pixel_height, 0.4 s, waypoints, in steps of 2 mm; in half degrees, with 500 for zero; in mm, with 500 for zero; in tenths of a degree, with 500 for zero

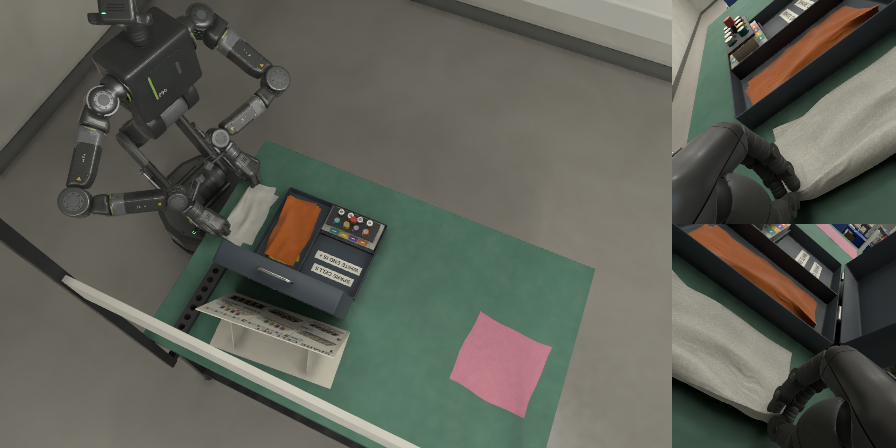R -422 1734 840, 6 100 1, 91 -5 -42, 0, tips 16 42 122, 23 55 125, 6 54 124, -10 43 56, -22 41 51. L -334 1735 1034, 3 100 -7, -91 5 41, 0, tips 16 -42 122, 23 -56 124, 6 -54 124, -10 -43 56, -22 -41 51. Base. Camera 2564, -1 90 45, 100 1 0

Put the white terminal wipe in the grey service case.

R221229415500500500544t499475502i500522501m500522502r500499506l501498509 L250182414t500495498i499503499m500504498r500500500l500500500 B500500500
